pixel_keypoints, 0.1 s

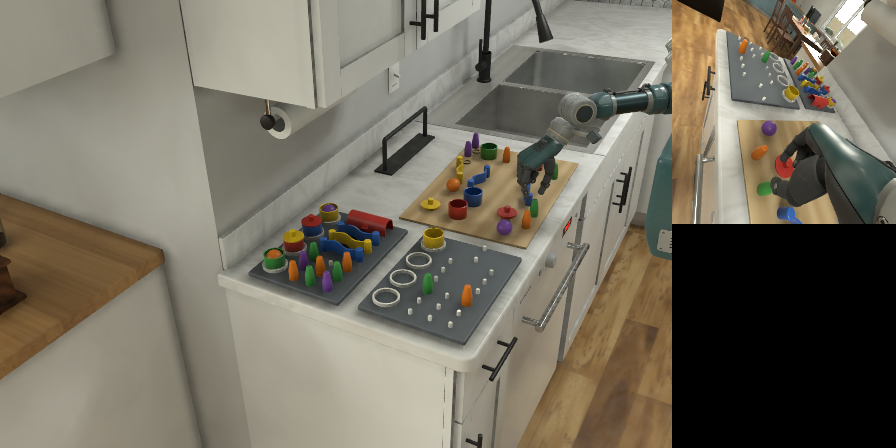R 496 -82 1757, 4 85 52, -95 19 -24, 13, tips 15 27 124, 15 67 125, 6 44 74, -10 40 66, -21 39 60. Base. Camera 955, -5 -85 -52

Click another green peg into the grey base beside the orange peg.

R703383510702446509694449511t500500500i500500500m500500500r500500500l500500500 B500500500
